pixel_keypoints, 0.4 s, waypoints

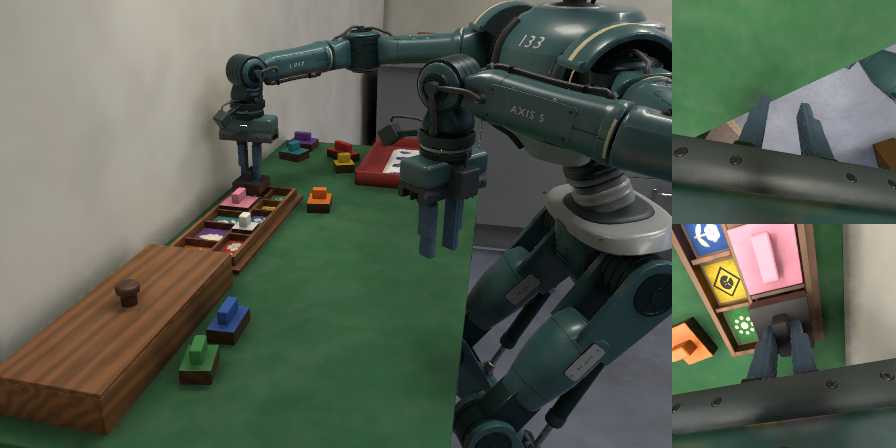R -176 -105 1309, -1 92 39, -97 -10 22, 15. L 134 25 825, 0 92 40, 81 -24 54, 31. Base. Camera 490, 0 -92 -40

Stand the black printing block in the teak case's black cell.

R412342502420427503410426500 B500500500
